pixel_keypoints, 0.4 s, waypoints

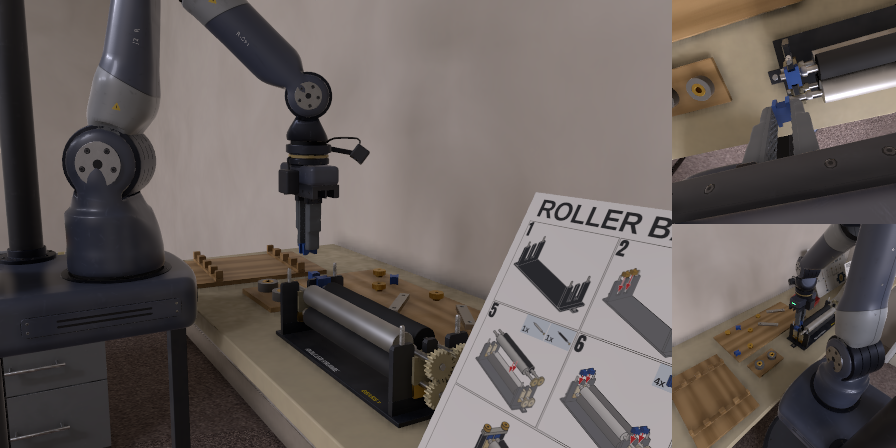R -44 26 960, -1 98 18, 51 16 -84, 16. Base. Camera 337, 0 -99 -17

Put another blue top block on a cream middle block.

R466439482462551478470556484 B500500500
